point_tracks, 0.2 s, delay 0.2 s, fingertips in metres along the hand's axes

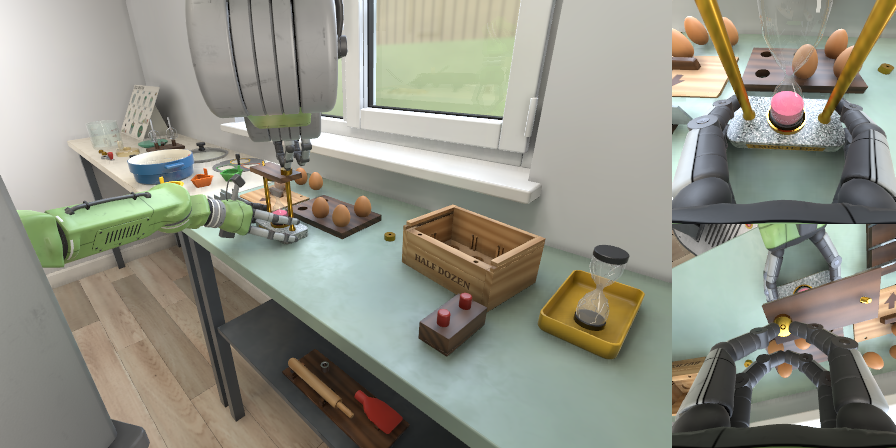R -93 -135 788, 3 90 43, -43 -37 82, 9, tips 17 -11 145, 18 13 145, -18 5 143, -18 -5 143. L -146 -7 872, 68 9 73, 68 29 -67, 102, tips 19 63 149, 18 -55 151, -18 -73 146, -18 79 144. Base. Camera 390, -4 -90 -43
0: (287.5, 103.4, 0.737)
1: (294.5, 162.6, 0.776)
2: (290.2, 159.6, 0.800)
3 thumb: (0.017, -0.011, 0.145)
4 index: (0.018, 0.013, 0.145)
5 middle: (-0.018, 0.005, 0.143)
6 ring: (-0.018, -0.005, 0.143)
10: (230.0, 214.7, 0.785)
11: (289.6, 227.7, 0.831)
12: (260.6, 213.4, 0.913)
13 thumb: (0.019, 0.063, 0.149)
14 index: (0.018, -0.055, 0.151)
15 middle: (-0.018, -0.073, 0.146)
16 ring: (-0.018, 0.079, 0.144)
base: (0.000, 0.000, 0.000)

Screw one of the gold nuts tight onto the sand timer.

0: (287.7, 107.0, 0.736)
1: (293.5, 165.8, 0.778)
2: (292.5, 163.3, 0.796)
3 thumb: (0.018, 0.015, 0.130)
4 index: (0.018, -0.026, 0.119)
5 middle: (-0.018, -0.027, 0.120)
6 ring: (-0.018, 0.026, 0.121)
10: (230.4, 214.8, 0.785)
11: (288.1, 226.7, 0.836)
12: (262.4, 214.1, 0.908)
13 thumb: (0.019, 0.060, 0.150)
14 index: (0.018, -0.037, 0.152)
15 middle: (-0.018, -0.048, 0.152)
16 ring: (-0.018, 0.052, 0.152)
